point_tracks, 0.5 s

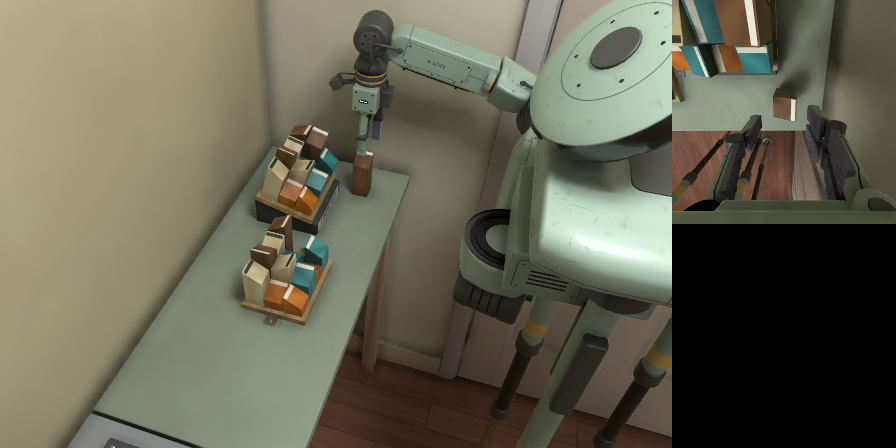R 66 -184 1327, -2 72 69, 32 -65 69, 57. Base. Camera 932, 2 -72 -69
0: (368.7, 90.5, 1.244)
1: (360.1, 148.5, 1.300)
2: (370.3, 129.0, 1.353)
base: (0.000, 0.000, 0.000)

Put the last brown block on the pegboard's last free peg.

0: (367.6, 99.3, 1.258)
1: (359.4, 156.4, 1.314)
2: (369.9, 136.7, 1.367)
